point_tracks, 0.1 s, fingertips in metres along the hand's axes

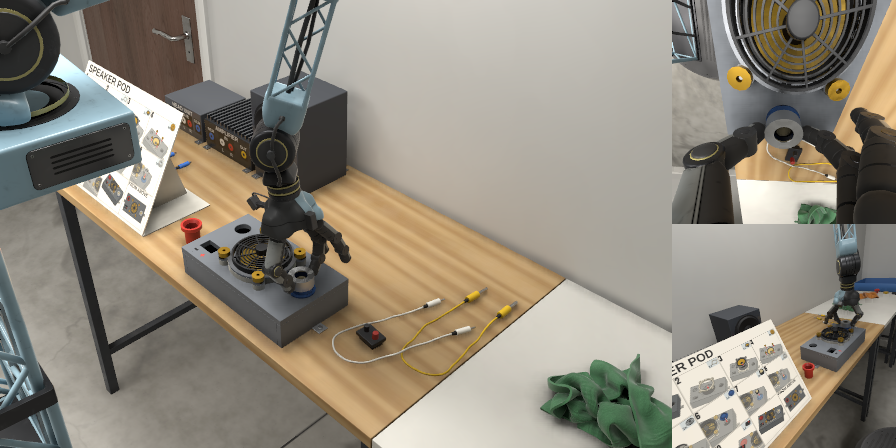R -67 96 1404, 14 85 50, 66 -46 59, 44, tips 0 -35 175, 30 95 176, 0 32 177, -30 95 176. Base. Camera 996, 0 -82 -58
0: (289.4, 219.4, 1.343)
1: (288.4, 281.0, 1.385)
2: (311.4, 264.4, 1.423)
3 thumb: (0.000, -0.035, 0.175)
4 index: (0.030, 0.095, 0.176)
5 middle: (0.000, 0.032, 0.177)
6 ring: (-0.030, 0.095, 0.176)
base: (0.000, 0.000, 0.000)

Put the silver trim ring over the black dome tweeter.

0: (289.6, 222.8, 1.348)
1: (291.3, 282.2, 1.394)
2: (309.0, 269.2, 1.423)
3 thumb: (0.000, -0.023, 0.172)
5 middle: (0.000, 0.013, 0.172)
